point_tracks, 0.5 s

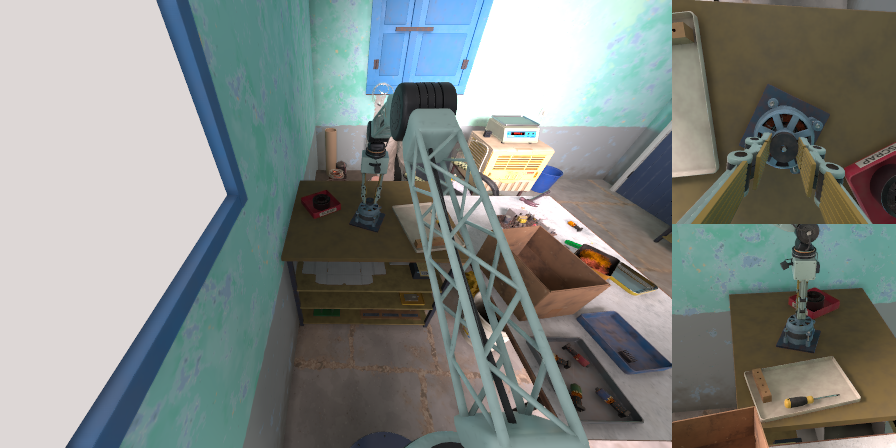R 175 -133 1206, 0 75 66, -100 -6 7, 40. Base. Camera 837, 0 -75 -66
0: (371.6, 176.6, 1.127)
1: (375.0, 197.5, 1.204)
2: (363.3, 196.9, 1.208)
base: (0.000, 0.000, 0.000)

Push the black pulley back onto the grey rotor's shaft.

0: (371.1, 180.2, 1.140)
1: (373.6, 200.7, 1.217)
2: (363.9, 200.1, 1.221)
